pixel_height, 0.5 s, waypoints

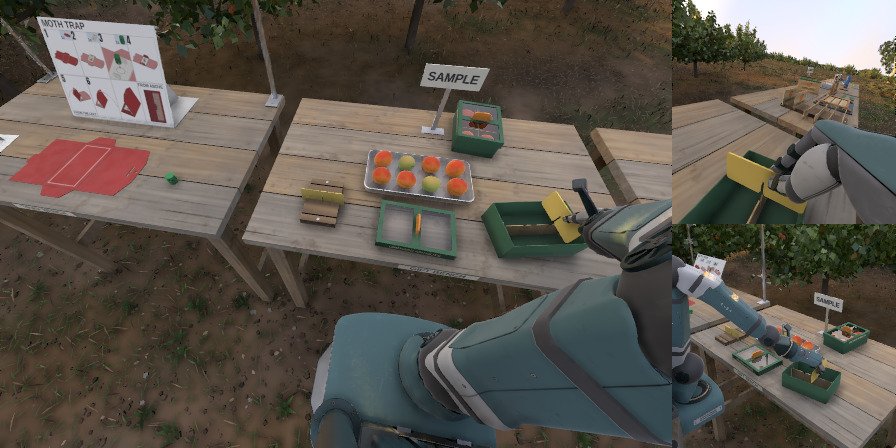R 551 483 320, 6 84 54, 99 -10 6, 0, tips 16 38 124, 22 51 126, 4 50 124. Base. Camera 594, 0 84 54, 100 0 0

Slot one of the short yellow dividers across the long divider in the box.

R571221104501500500500t501513495i499492497m500496498 B500500500
